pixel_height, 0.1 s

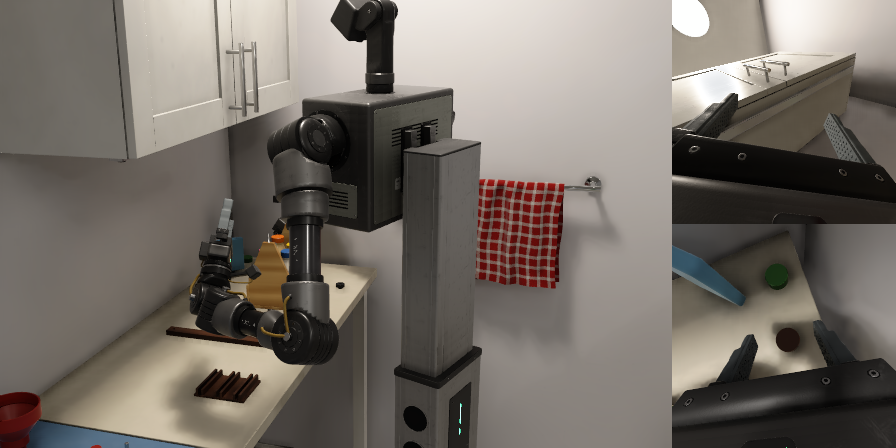R -213 751 2355, -50 83 23, 42 0 91, 72. L -251 446 1625, 14 -77 63, -12 62 78, 110. Base. Camera 824, 0 28 96, 100 1 0

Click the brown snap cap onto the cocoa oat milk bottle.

R275248059500497499500 L227214378 B500500500
